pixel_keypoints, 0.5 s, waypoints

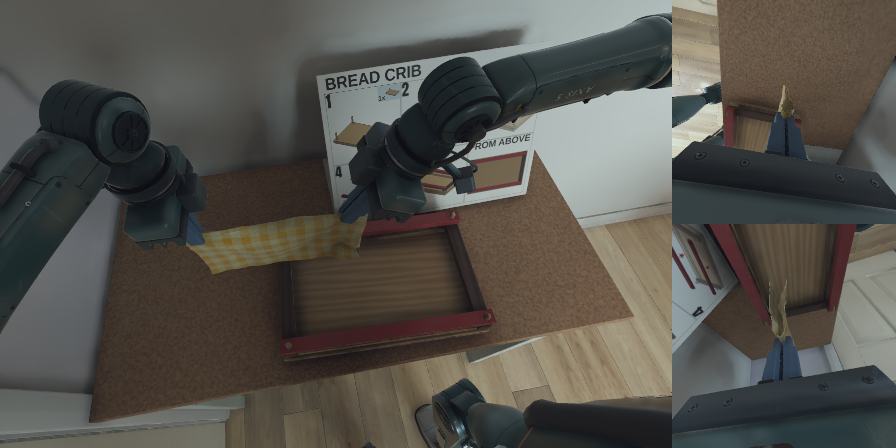R 19 -16 478, -47 48 74, 13 87 -48, 2. L -196 15 473, 3 48 88, -13 -87 48, 2. Base. Camera 639, -3 -48 -88

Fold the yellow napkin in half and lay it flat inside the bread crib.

R653361542586438532588451537 L420393543440468531440483536 B500500500
